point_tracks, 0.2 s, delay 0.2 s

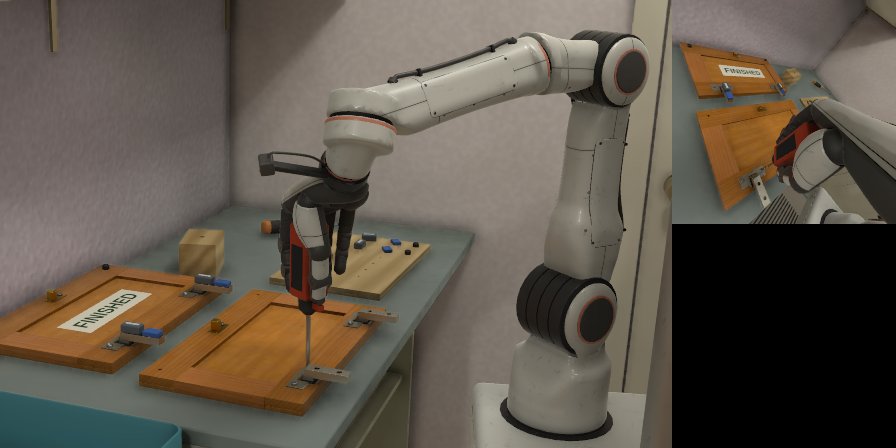R -45 87 1345, -6 96 28, -30 -28 91, 35, tips 8 41 174, 31 93 178, 7 102 179, -18 90 173, -39 93 155. Camera 1391, 3 -96 -26
0: (307.2, 202.2, 1.312)
1: (308.1, 291.3, 1.320)
2: (297.6, 278.0, 1.370)
3: (0.008, 0.041, 0.174)
4: (0.031, 0.093, 0.178)
5: (0.007, 0.102, 0.179)
6: (-0.018, 0.090, 0.173)
7: (-0.039, 0.093, 0.155)

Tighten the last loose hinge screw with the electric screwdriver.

0: (310.0, 202.0, 1.311)
1: (312.1, 289.2, 1.327)
2: (299.1, 279.9, 1.361)
3: (0.024, 0.075, 0.163)
4: (0.029, 0.074, 0.172)
5: (0.007, 0.084, 0.174)
